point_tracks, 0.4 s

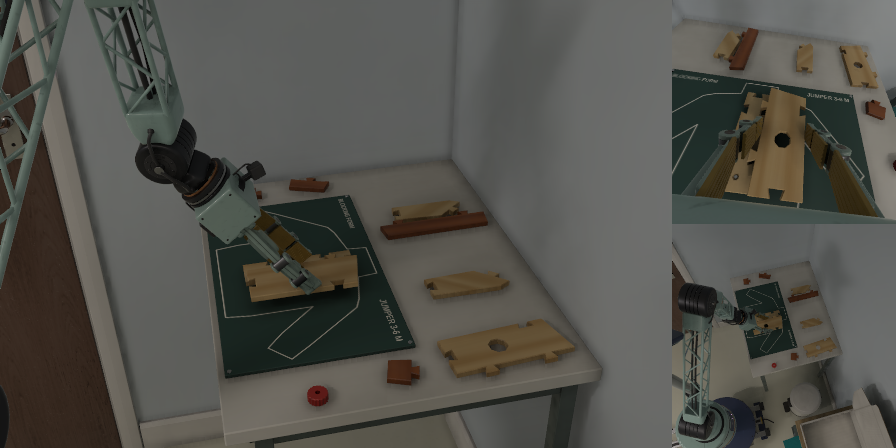R -62 77 1456, 62 58 52, 21 52 -83, 84. Base. Camera 903, -3 -85 -53
0: (257.0, 227.0, 1.393)
1: (296.4, 249.7, 1.499)
2: (306.2, 281.6, 1.413)
base: (0.000, 0.000, 0.000)

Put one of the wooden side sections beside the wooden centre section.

0: (257.2, 231.1, 1.398)
1: (297.0, 255.8, 1.498)
2: (305.4, 284.0, 1.421)
